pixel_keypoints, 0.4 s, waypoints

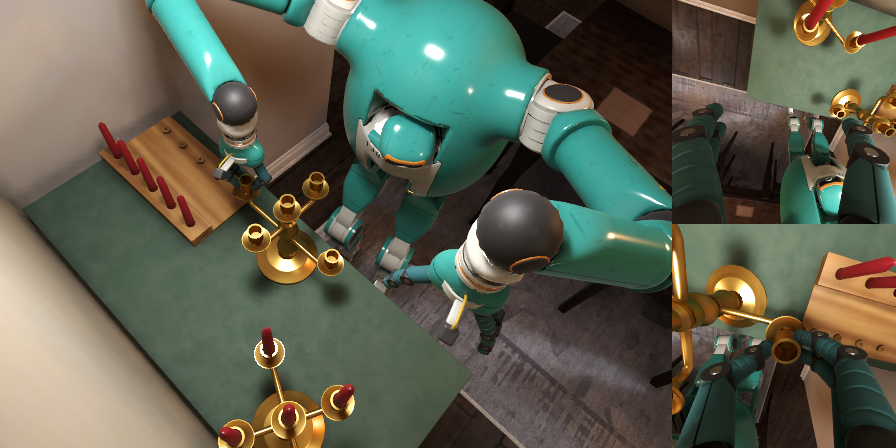R -190 -91 955, -9 47 88, -91 -41 12, 20, tips 0 -19 146, 12 18 147, -12 19 147. L 139 116 604, -10 47 88, -85 -50 17, 126, tips 0 75 145, 12 -74 147, -12 -74 147. Base. Camera 1014, 10 -47 -88

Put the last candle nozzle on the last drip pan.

R404383500411442497408428503t500513495i500491497m500490497 L634578501555584501650670501 B500500500
